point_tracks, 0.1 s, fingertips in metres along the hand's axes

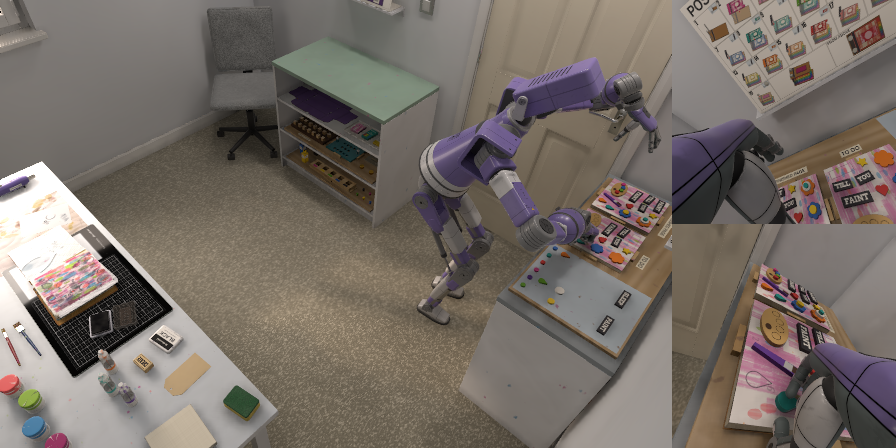R 950 73 1897, 0 69 72, 92 -29 28, 14, tips 18 26 106, 18 67 106, 7 43 73, -10 40 65. L 1075 -289 1743, -1 69 72, -84 -39 37, 96, tips 15 12 123, 21 -106 124, 4 -106 125, -13 -107 122. Base. Camera 1440, 1 -70 -72
0: (588.5, 220.4, 1.811)
1: (573.5, 242.9, 1.893)
2: (580.2, 240.3, 1.902)
3 thumb: (0.018, 0.026, 0.106)
4 index: (0.018, 0.067, 0.106)
5 middle: (0.007, 0.043, 0.073)
6 ring: (-0.010, 0.040, 0.065)
10: (648.8, 114.3, 1.656)
11: (615.9, 137.6, 1.764)
12: (650.4, 148.2, 1.721)
13 thumb: (0.015, 0.012, 0.123)
14 index: (0.021, -0.106, 0.124)
15 middle: (0.004, -0.106, 0.125)
16 ring: (-0.013, -0.107, 0.122)
base: (0.000, 0.000, 0.000)

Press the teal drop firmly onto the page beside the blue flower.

0: (588.3, 220.4, 1.810)
1: (573.1, 243.0, 1.892)
2: (580.0, 240.4, 1.901)
4 index: (0.017, 0.068, 0.108)
5 middle: (0.007, 0.044, 0.074)
6 ring: (-0.010, 0.040, 0.066)
10: (648.9, 114.5, 1.656)
11: (616.0, 137.7, 1.764)
12: (650.5, 148.3, 1.721)
